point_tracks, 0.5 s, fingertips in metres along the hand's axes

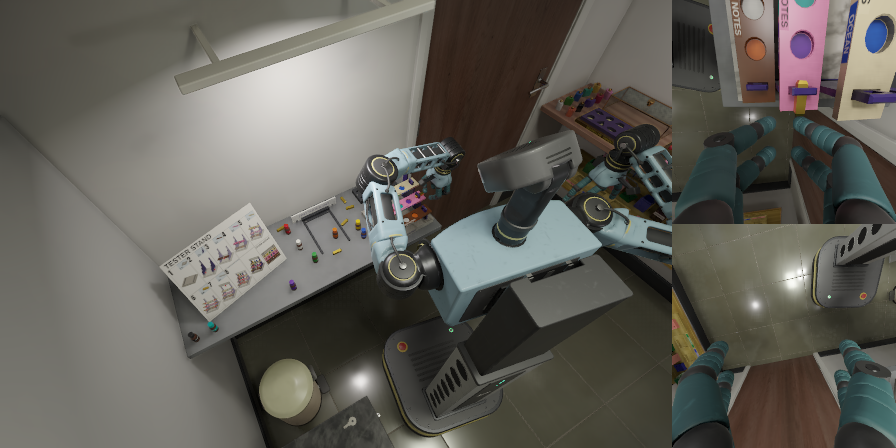R 774 -82 1031, 7 58 81, -96 27 -10, 112, tips 19 -66 131, 19 66 131, -19 66 131, -19 -66 131. L 354 -120 1240, 0 47 88, -50 -76 41, 16, tips 18 17 131, 19 -16 131, -19 -16 131, -19 16 131. Base. Camera 1061, -8 -58 -81
0: (611.9, 167.8, 0.934)
1: (607.7, 190.5, 1.038)
2: (569.7, 201.6, 1.024)
3 thumb: (0.019, -0.066, 0.131)
4 index: (0.019, 0.066, 0.131)
5 middle: (-0.019, 0.066, 0.131)
6 ring: (-0.019, -0.066, 0.131)
10: (440.4, 170.4, 1.134)
11: (428.4, 186.8, 1.247)
12: (434.6, 194.0, 1.232)
13 thumb: (0.018, 0.017, 0.131)
14 index: (0.019, -0.016, 0.131)
15 middle: (-0.019, -0.016, 0.131)
16 ring: (-0.019, 0.016, 0.131)
base: (0.000, 0.000, 0.000)

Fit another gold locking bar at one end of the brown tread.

0: (612.1, 167.9, 0.934)
1: (607.8, 190.5, 1.038)
2: (569.8, 201.7, 1.024)
10: (439.5, 170.4, 1.133)
11: (427.6, 186.9, 1.246)
12: (433.7, 194.0, 1.231)
13 thumb: (0.018, 0.017, 0.132)
14 index: (0.019, -0.015, 0.131)
